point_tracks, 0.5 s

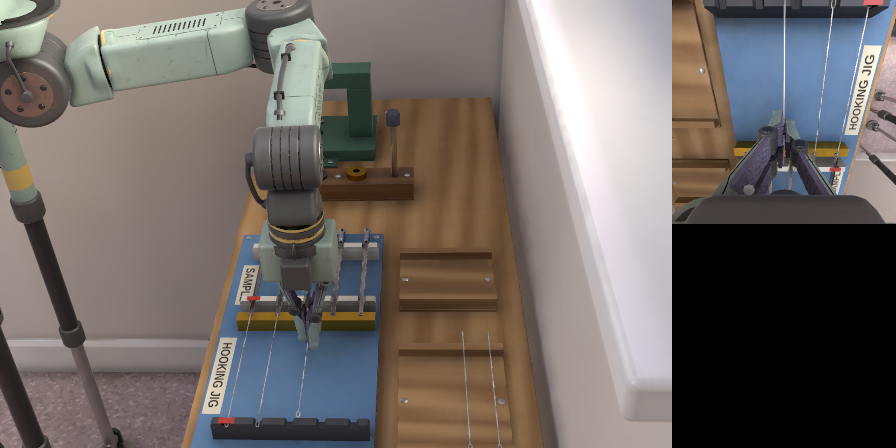R -34 128 1083, 7 81 59, -100 1 10, 0. Camera 785, -6 -81 -59
0: (298.5, 249.9, 1.013)
1: (315.6, 327.2, 1.082)
2: (299.4, 327.2, 1.084)

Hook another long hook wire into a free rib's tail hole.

0: (297.0, 253.4, 1.017)
1: (313.7, 330.2, 1.086)
2: (297.6, 330.1, 1.088)
